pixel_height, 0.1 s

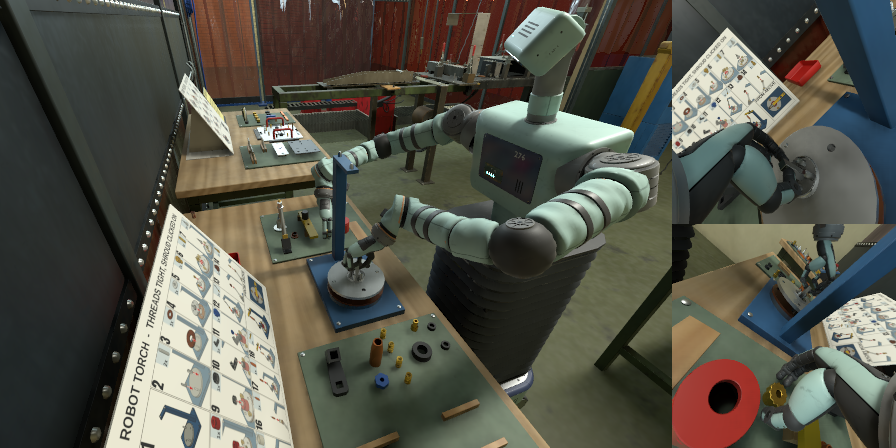R -21 600 870, 0 100 0, -1 0 -100, 37, tips 13 14 104, 20 64 105, 5 64 105. L 59 546 615, -6 100 3, 95 5 32, 2, tips 15 -28 91, 15 -46 92, 5 -38 53. Base. Camera 624, 1 55 84, 100 -1 0

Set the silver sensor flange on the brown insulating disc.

R326231024500500500499t500501500i500500500m500500500 L355270075500500500498t501490495i502510493m500500501 B500500500
